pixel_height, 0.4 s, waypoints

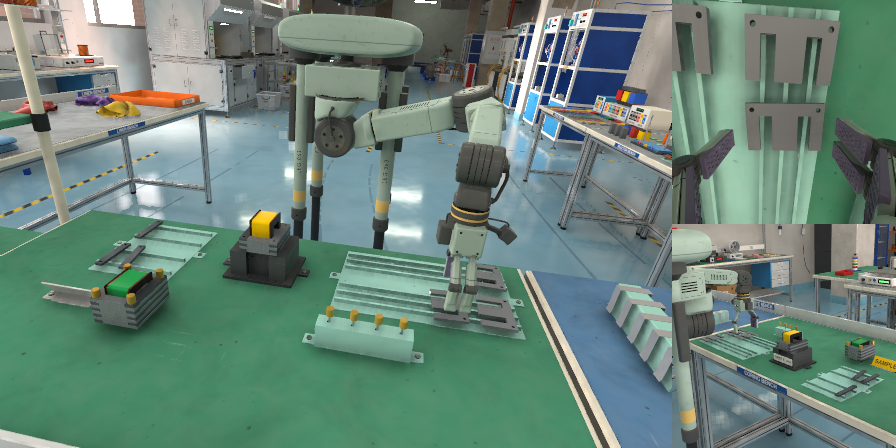R 247 417 636, 0 100 0, -12 0 -99, 104. Base. Camera 466, 2 42 91, 100 -6 0

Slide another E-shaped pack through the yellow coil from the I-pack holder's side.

R450302018
